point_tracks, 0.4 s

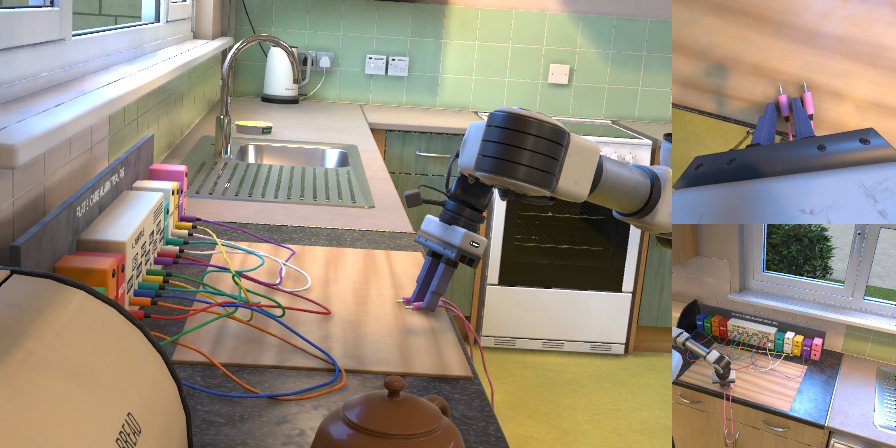R 134 114 1496, -40 92 3, -45 -23 86, 22. Base. Camera 456, 7 -97 -22
0: (455.8, 225.8, 1.492)
1: (431.4, 302.7, 1.478)
2: (416.5, 294.3, 1.515)
base: (0.000, 0.000, 0.000)

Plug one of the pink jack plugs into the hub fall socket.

0: (455.8, 225.8, 1.492)
1: (427.5, 300.4, 1.488)
2: (420.3, 296.4, 1.505)
